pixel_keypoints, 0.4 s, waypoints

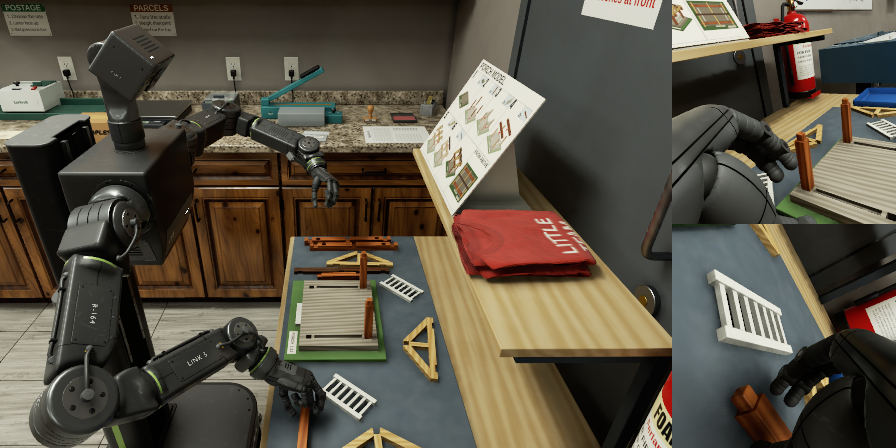R -63 370 917, 20 96 20, 98 -19 -6, 34, tips 13 16 104, 20 62 106, 5 63 105, -8 34 56, -18 33 50. L -41 -58 1319, -13 98 -18, -77 1 63, 34, tips 12 -16 104, 20 -63 105, 5 -63 105, -8 -33 55, -18 -33 50. Base. Camera 812, 0 -87 -50

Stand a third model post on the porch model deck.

R455698506454782506482775506t500500500i500501500m500500500r500500499l500501501 L491409500479469498491468502t500501501i500500500m500500500r500500500l500500500 B500500500
